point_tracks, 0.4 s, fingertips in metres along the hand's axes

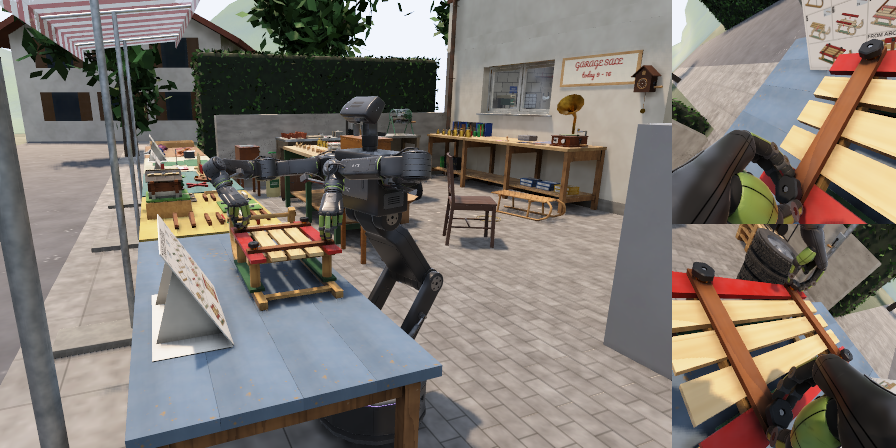R -344 1 1648, 0 97 25, 78 15 -61, 23, tips 14 27 124, 25 65 126, 5 65 125, -10 42 56, -22 42 51. L -31 35 1506, 0 96 27, 12 -26 96, 24, tips 16 -27 124, 23 -66 125, 5 -66 125, -10 -42 56, -22 -42 51. Base. Camera 592, 0 -97 -25
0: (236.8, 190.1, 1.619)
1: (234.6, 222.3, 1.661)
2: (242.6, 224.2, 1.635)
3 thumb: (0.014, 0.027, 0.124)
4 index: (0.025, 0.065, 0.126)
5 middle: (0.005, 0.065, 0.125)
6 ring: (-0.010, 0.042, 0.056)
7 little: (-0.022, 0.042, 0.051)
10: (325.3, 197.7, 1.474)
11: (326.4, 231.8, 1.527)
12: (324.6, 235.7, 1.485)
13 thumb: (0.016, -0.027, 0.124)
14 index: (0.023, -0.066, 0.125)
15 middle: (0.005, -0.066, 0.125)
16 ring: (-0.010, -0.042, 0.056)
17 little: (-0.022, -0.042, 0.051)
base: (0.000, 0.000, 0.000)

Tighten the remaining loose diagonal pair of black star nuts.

0: (237.1, 190.1, 1.619)
1: (237.6, 222.3, 1.661)
2: (239.9, 224.1, 1.637)
3 thumb: (0.020, 0.064, 0.108)
4 index: (0.021, 0.044, 0.118)
5 middle: (0.005, 0.048, 0.117)
6 ring: (-0.011, 0.043, 0.056)
10: (325.3, 197.8, 1.474)
11: (327.8, 232.7, 1.518)
12: (323.1, 234.9, 1.494)
13 thumb: (0.019, -0.062, 0.109)
14 index: (0.022, -0.048, 0.119)
15 middle: (0.005, -0.047, 0.117)
16 ring: (-0.011, -0.042, 0.057)
17 little: (-0.021, -0.041, 0.052)
